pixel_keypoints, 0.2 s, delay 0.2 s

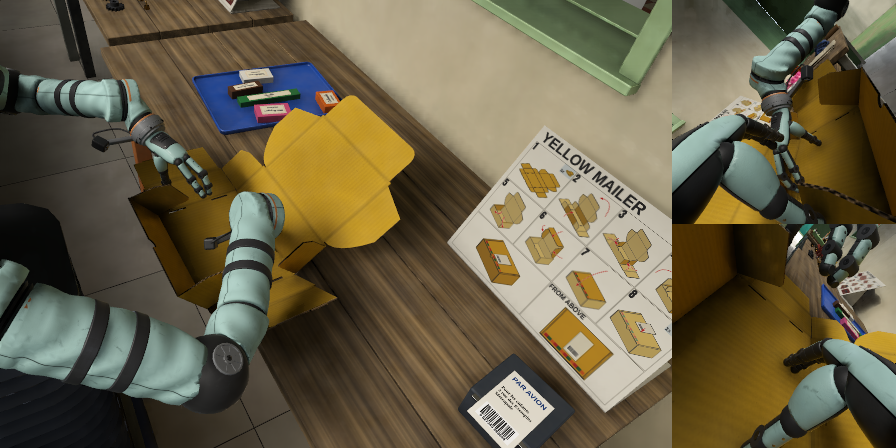R -189 37 1016, -13 67 73, -29 -73 62, 81, tips 13 -11 103, 18 88 105, 4 90 105. L -285 -64 983, 22 84 50, -84 -10 54, 81, tips 13 7 103, 18 -89 104, 3 -90 105. Base. Camera 776, 12 -70 -70

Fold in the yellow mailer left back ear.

R403467508408559508399507504t501504501i500501500m500500501 L325326545337420523375402535t500503500i500500500m500500500 B500500500
